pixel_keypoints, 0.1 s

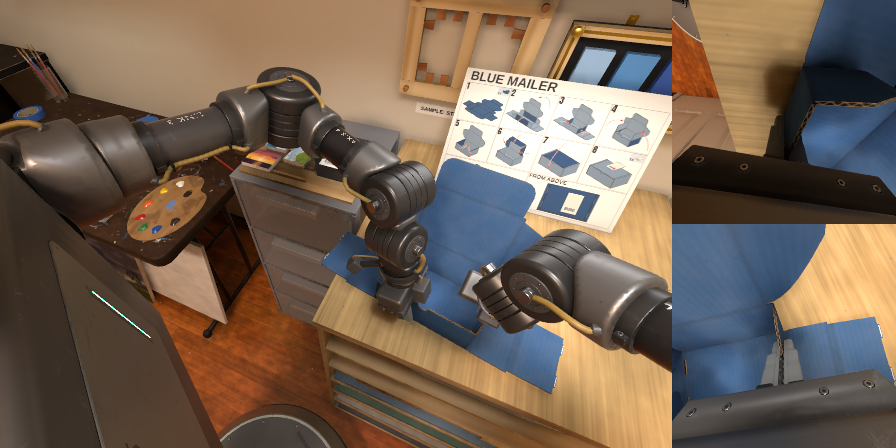R 289 144 599, 30 25 92, 83 40 -38, 3. L 141 173 620, 24 72 65, 53 -65 54, 3. Base. Camera 584, -3 -65 -76

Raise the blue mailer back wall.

R660612508633604518665627495 L564576516572626512568636517
